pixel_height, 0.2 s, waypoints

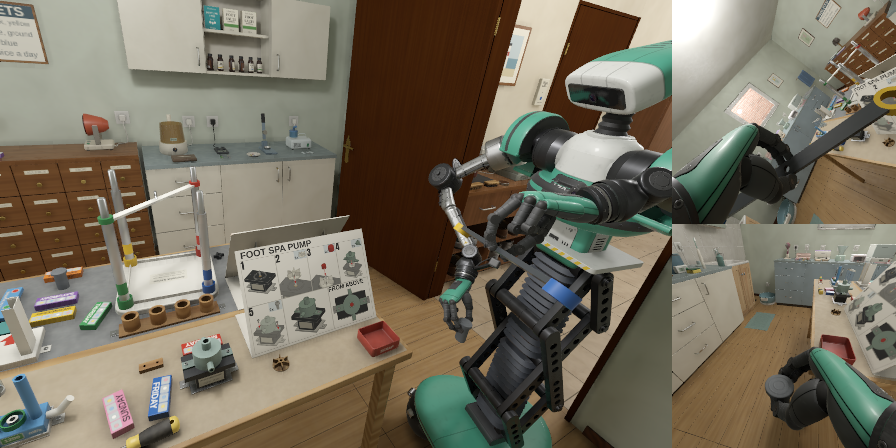R 430 675 760, 24 82 -52, -91 0 -41, 20, tips 15 28 124, 24 63 126, 6 63 125, -10 43 56, -22 42 51. L 289 254 477, -53 82 -20, 84 50 -19, 16, tips 16 -30 124, 24 -61 125, 8 -61 125, -10 -43 56, -22 -42 51. Base. Camera 772, 4 44 90, 100 -8 0

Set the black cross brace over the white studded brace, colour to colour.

R462326097500500500485t502518495i499491498m499491496r500500500l500500500 L500247518500500500485t503471488i497514494m498513493r500500500l500500500 B493474530
